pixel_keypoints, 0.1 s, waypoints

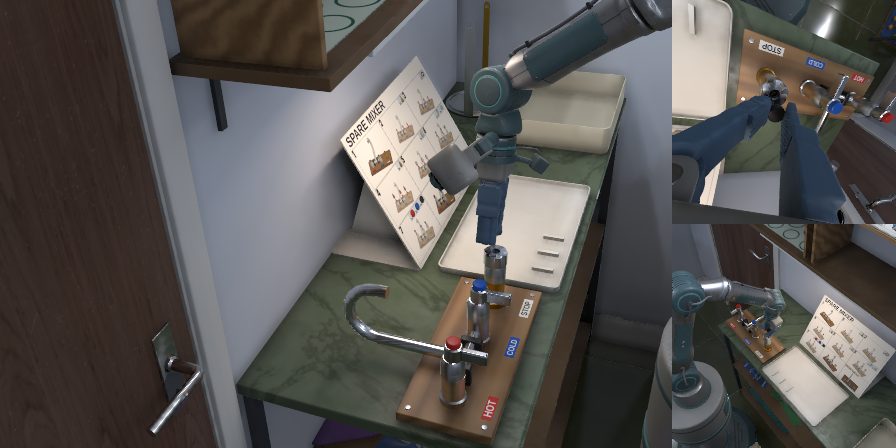R 254 20 1323, -3 94 34, -41 30 -86, 18. Base. Camera 924, -8 -83 -55

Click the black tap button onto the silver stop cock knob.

R657415500652514494649520506 B500500500
